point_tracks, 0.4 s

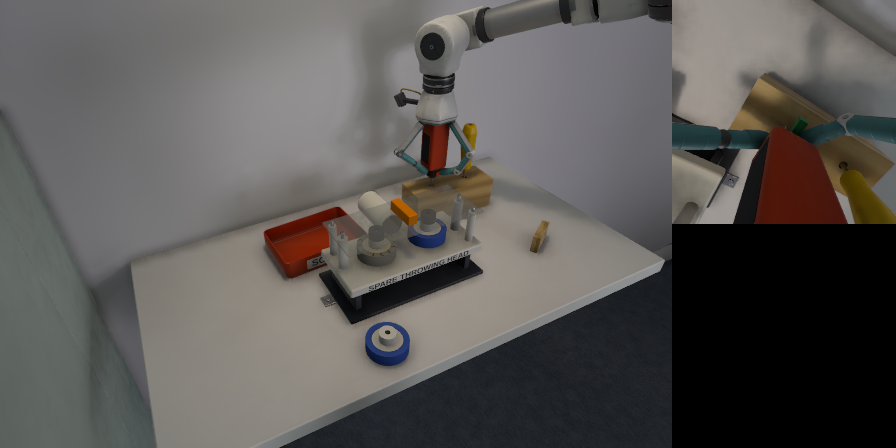R 209 -94 985, 7 81 58, 91 -29 30, 25, tips 0 -19 165, 16 11 166, -15 10 166. Base. Camera 586, -4 -81 -58
0: (434.4, 128.5, 0.915)
1: (422.2, 182.5, 0.978)
2: (439.7, 177.1, 0.991)
3: (0.000, -0.019, 0.165)
4: (0.016, 0.011, 0.166)
5: (-0.015, 0.010, 0.166)
base: (0.000, 0.000, 0.000)

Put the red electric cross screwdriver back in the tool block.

0: (434.6, 129.3, 0.915)
1: (415.3, 185.4, 0.973)
2: (446.8, 175.6, 0.997)
3: (0.000, -0.053, 0.197)
4: (0.041, 0.024, 0.200)
5: (-0.041, 0.024, 0.199)
